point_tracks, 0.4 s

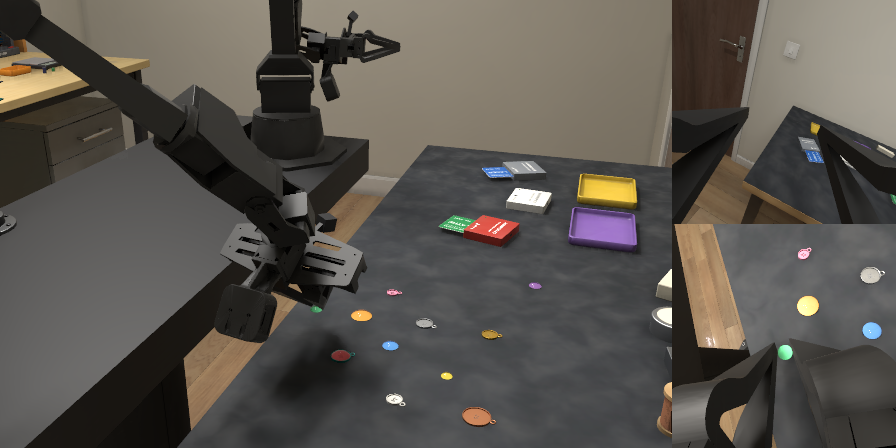R -24 88 806, 22 60 77, 89 19 -41, 13. L 114 -345 1401, 99 10 -5, -8 33 -94, 66. Camera 430, -1 -92 -39
0: (284.7, 239.1, 0.714)
1: (301.1, 297.4, 0.813)
2: (327.1, 304.3, 0.799)
10: (332.1, 42.1, 1.407)
11: (392.8, 49.4, 1.361)
12: (392.9, 45.3, 1.442)

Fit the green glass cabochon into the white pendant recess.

0: (309.5, 239.9, 0.661)
1: (323.6, 316.2, 0.749)
2: (348.9, 325.7, 0.733)
10: (332.2, 42.0, 1.407)
11: (393.0, 49.5, 1.361)
12: (393.0, 45.3, 1.442)
